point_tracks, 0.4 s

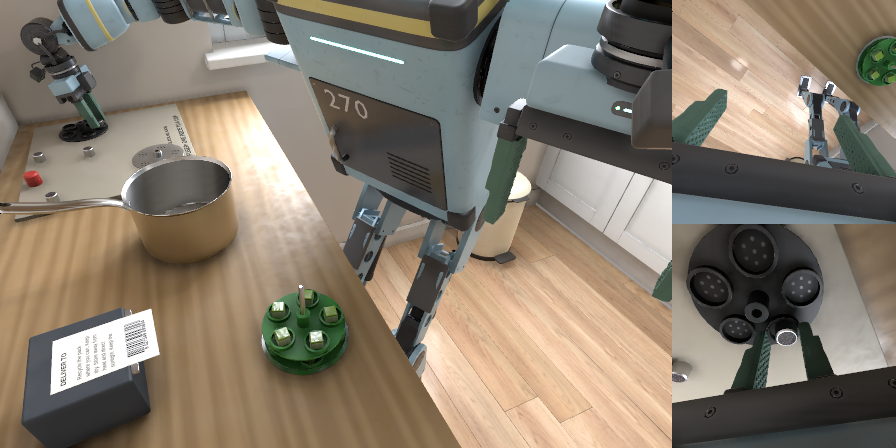R -614 -267 1069, 22 74 63, -4 -64 77, 30. L 174 11 303, 1 77 64, -74 -42 52, 110. Base. Camera 506, -1 -77 -64
0: (66.3, 73.4, 0.993)
1: (91.7, 123.2, 1.050)
2: (99.5, 114.4, 1.088)
10: (653.4, 72.3, 0.226)
11: (490.1, 202.2, 0.336)
12: (678.7, 282.0, 0.269)
base: (0.000, 0.000, 0.000)

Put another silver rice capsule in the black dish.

0: (62.6, 65.8, 0.973)
1: (88.0, 117.1, 1.031)
2: (96.0, 108.4, 1.069)
